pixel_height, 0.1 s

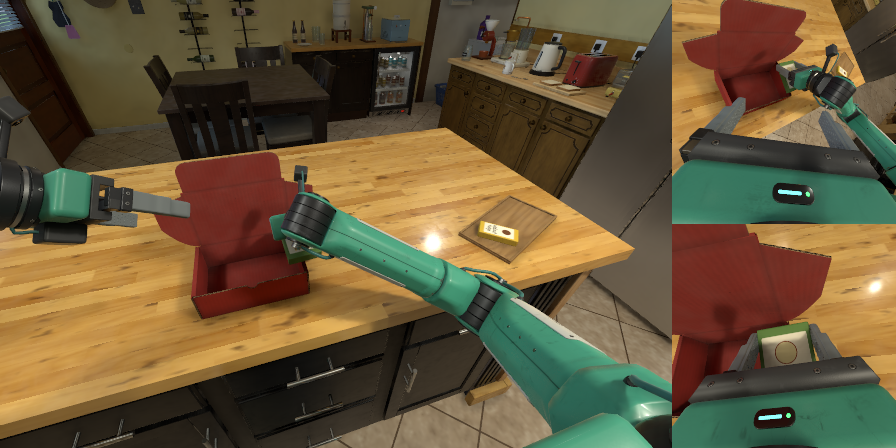R -95 434 529, -24 64 73, 94 -1 33, 73. L -253 248 325, 47 64 61, 88 -37 -29, 110. Base. Head -17 39. Camera 563, 0 63 78, 100 0 0

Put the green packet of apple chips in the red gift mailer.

R269229128497502499491 L150214315 B500500500 E499500
